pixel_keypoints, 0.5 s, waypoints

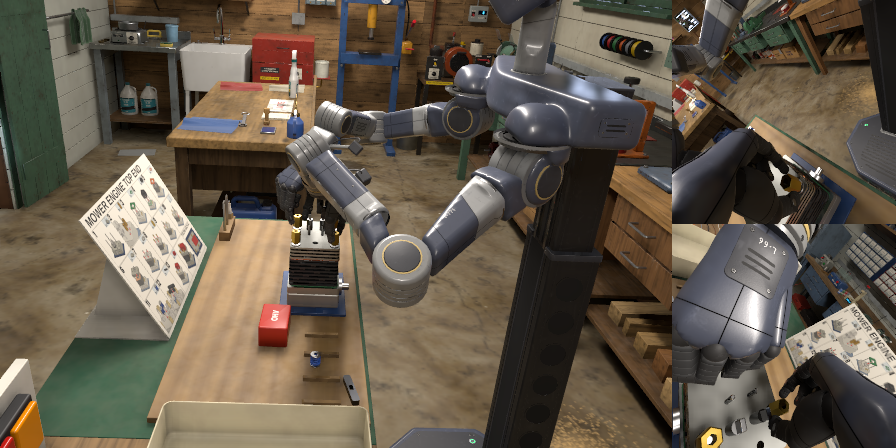R -86 -16 1308, -5 91 41, -71 26 -66, 12, tips 15 27 124, 15 67 125, 6 43 74, -10 40 66, -21 39 59. L -2 20 1236, -6 91 41, -41 35 -84, 13, tips 16 -27 124, 15 -67 125, 6 -44 74, -10 -40 66, -21 -39 59. Base. Camera 722, 6 -91 -41

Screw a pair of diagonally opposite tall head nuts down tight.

R463413500461482506461492495t500501500i500499500m500500500r500500500l500500500 L501434500503519498495507501t500500500i500501500m500500500r500500500l500500500 B500500500
